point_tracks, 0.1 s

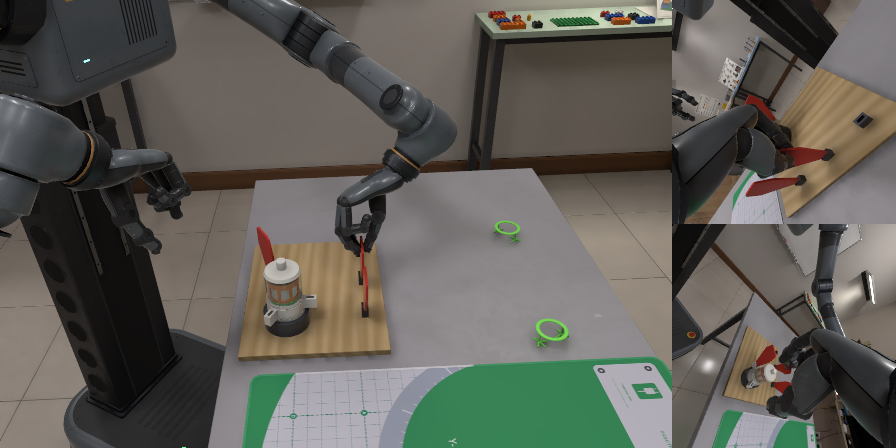R -219 1 746, 38 77 51, 28 -62 73, 35, tips 16 11 123, 27 81 125, 6 43 75, -13 40 67. L 43 33 980, 0 97 23, 100 0 1, 1, tips 17 -37 124, 24 -55 125, 6 -55 125, -13 -40 67. Camera 1426, -4 -83 -55
0: (111.7, 145.6, 0.685)
1: (154.8, 237.2, 0.726)
2: (175.6, 210.9, 0.766)
3: (0.016, 0.011, 0.123)
4: (0.027, 0.081, 0.125)
5: (0.006, 0.043, 0.075)
6: (-0.013, 0.040, 0.067)
10: (361.2, 172.2, 0.952)
11: (366.6, 242.6, 0.980)
12: (354.0, 242.6, 0.980)
13: (0.017, -0.037, 0.124)
14: (0.024, -0.055, 0.125)
15: (0.006, -0.055, 0.125)
16: (-0.013, -0.040, 0.067)

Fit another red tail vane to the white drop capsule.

0: (111.6, 145.7, 0.685)
1: (154.7, 237.3, 0.726)
2: (175.6, 211.0, 0.766)
3: (0.016, 0.012, 0.123)
4: (0.026, 0.082, 0.125)
6: (-0.013, 0.041, 0.066)
10: (361.2, 171.8, 0.952)
11: (366.2, 242.3, 0.979)
12: (354.4, 242.2, 0.979)
13: (0.018, -0.045, 0.121)
14: (0.024, -0.052, 0.123)
15: (0.006, -0.052, 0.123)
16: (-0.013, -0.040, 0.066)
